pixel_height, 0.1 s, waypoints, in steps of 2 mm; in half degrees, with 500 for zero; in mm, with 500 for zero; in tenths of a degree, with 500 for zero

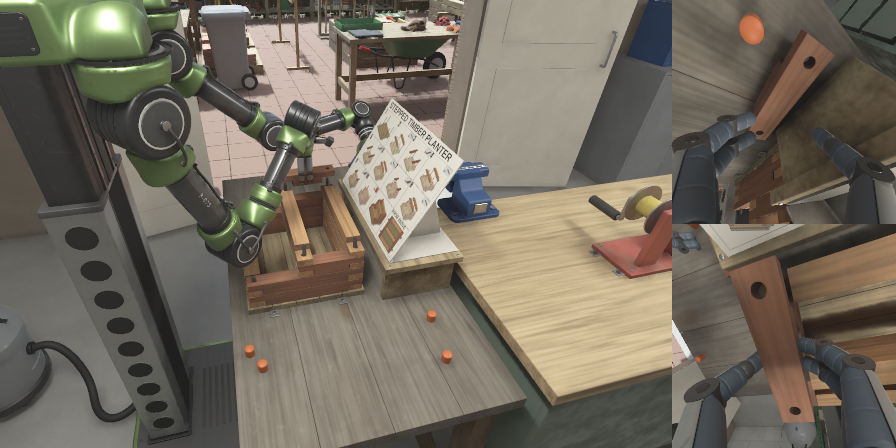R -87 597 1082, 0 99 15, 10 15 -98, 33, tips 0 -26 144, 12 22 146, -12 26 146. L 101 721 1258, -15 89 -43, 71 -21 -68, 60, tips 0 39 145, 12 -39 146, -12 -38 146. Base. Camera 1626, 0 59 81, 100 -1 0

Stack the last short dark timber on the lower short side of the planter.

R305174513499500499485t500530488i500471488m500473489 L362181451502500500502t500501500i500500500m500500500 B499500500
